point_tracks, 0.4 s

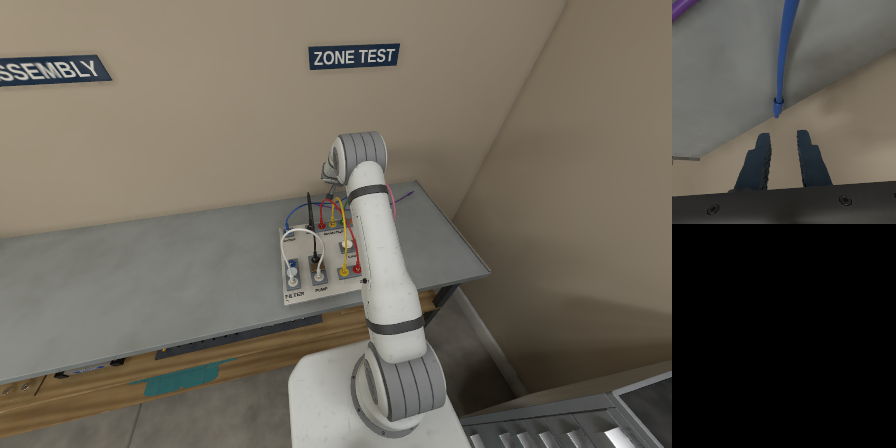R 64 -179 1022, 36 4 93, -85 -39 35, 24. Base. Head -13 46. Camera 675, 0 -70 -72
0: (340.1, 178.0, 0.910)
1: (353.3, 185.5, 1.014)
2: (344.9, 182.3, 1.030)
base: (0.000, 0.000, 0.000)
head: (-0.225, 0.802)

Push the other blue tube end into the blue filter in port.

0: (340.8, 179.2, 0.917)
1: (353.9, 186.2, 1.021)
2: (345.3, 183.4, 1.036)
